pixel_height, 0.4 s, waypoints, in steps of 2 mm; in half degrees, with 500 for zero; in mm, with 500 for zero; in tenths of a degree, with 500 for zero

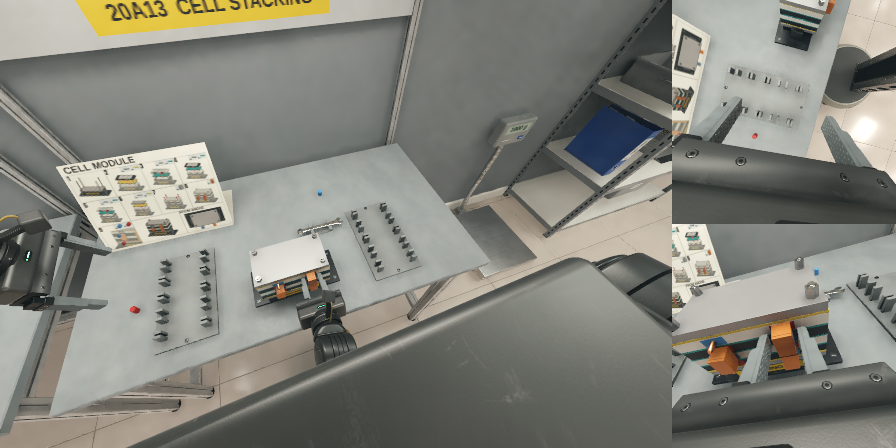R -64 626 263, -30 34 89, 95 0 32, 34. L -445 428 189, 32 92 22, 36 9 -93, 100. Base. Camera 1600, 0 81 59, 100 0 0

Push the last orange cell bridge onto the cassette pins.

R315289487 L098275586 B500500500
